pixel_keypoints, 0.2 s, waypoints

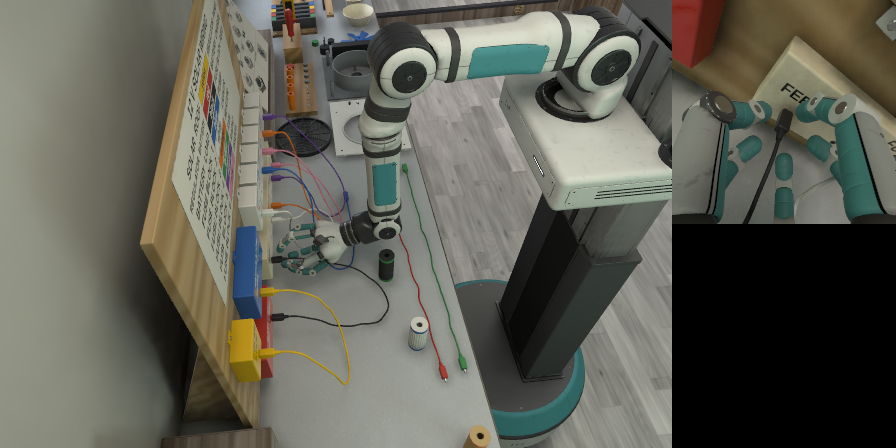R -115 76 1197, -91 33 26, 5 -54 84, 46, tips 0 -31 146, 29 -9 146, 19 25 147, -18 25 146, -29 -9 146. Base. Camera 1059, -5 -65 -76

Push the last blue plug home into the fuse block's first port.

R499510483453551483458523489t500499500i501499500m500500499r500500500l499500500 B500500500
